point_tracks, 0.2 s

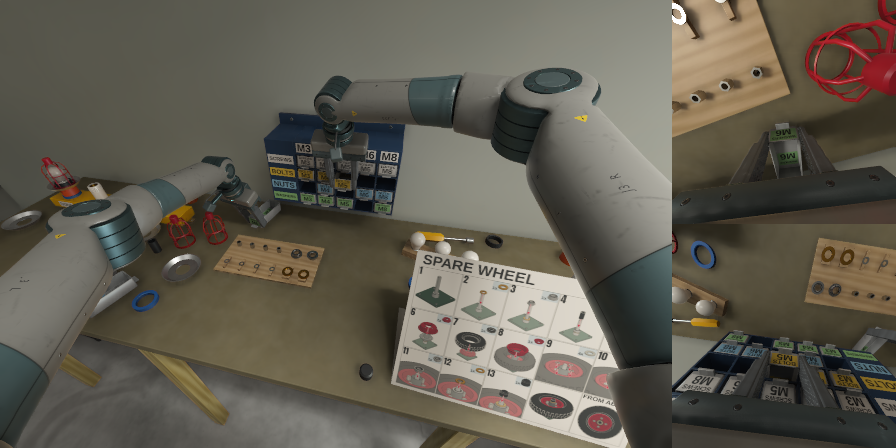R 20 -116 755, 8 50 86, -98 -14 17, 51. L -280 -12 937, 14 52 84, -91 -27 32, 51. Base. Head -5 40. Camera 619, 0 -76 -65
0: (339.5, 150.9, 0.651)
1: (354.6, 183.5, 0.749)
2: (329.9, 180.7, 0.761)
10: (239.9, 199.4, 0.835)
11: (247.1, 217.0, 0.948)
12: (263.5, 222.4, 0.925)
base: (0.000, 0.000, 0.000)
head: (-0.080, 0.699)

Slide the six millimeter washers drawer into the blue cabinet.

0: (339.6, 150.6, 0.653)
1: (352.8, 182.7, 0.752)
2: (332.0, 180.4, 0.762)
10: (240.0, 199.6, 0.836)
11: (248.3, 217.5, 0.947)
12: (262.2, 222.1, 0.927)
